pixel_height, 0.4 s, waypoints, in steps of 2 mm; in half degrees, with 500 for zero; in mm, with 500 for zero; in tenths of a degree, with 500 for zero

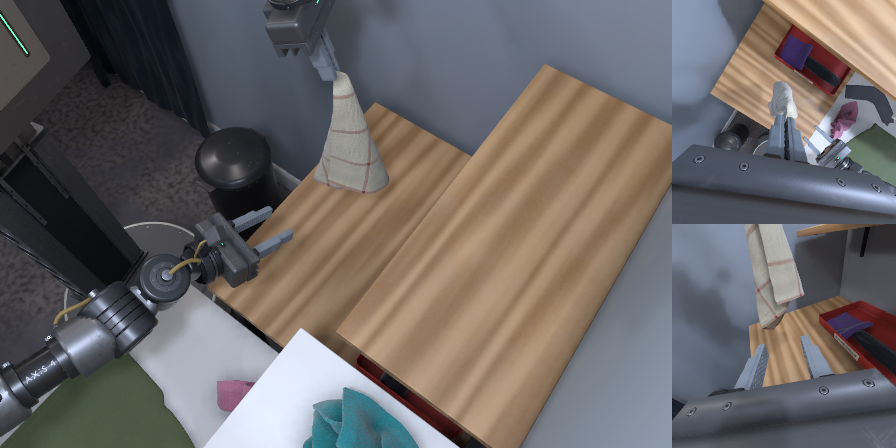R -123 805 426, 73 31 61, 65 -1 -76, 46. L -25 561 536, 29 95 -9, -29 0 -96, 3. Base. Camera 1842, -2 88 47, 100 3 0

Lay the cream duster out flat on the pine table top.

R282211524502516498493 L327068641500473500501 B500500501
